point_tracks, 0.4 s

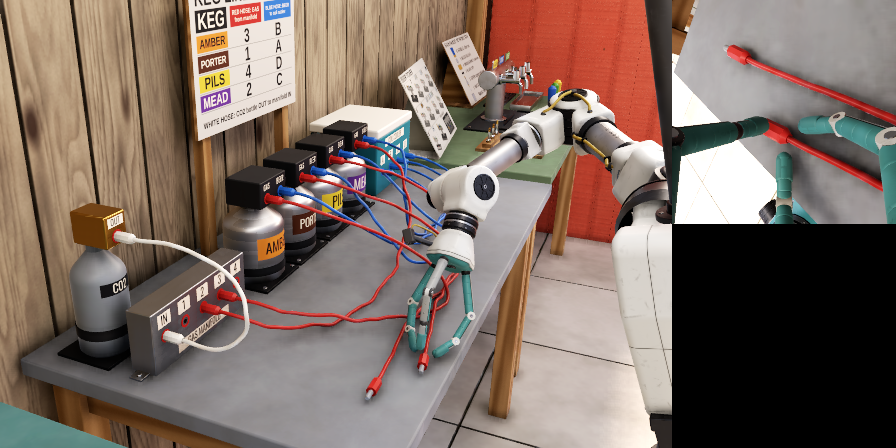R 147 203 1156, -32 91 -27, 36 38 85, 30, tips 0 -22 199, 18 11 200, -19 11 200. Base. Camera 643, 0 -93 -37
0: (443.6, 277.8, 1.188)
1: (419.8, 341.4, 1.134)
2: (427.3, 348.3, 1.177)
3: (0.000, -0.022, 0.199)
4: (0.018, 0.011, 0.200)
5: (-0.019, 0.011, 0.200)
base: (0.000, 0.000, 0.000)

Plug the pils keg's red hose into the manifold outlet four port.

0: (443.7, 283.5, 1.192)
1: (419.7, 347.2, 1.138)
2: (427.2, 353.9, 1.182)
4: (0.019, 0.011, 0.200)
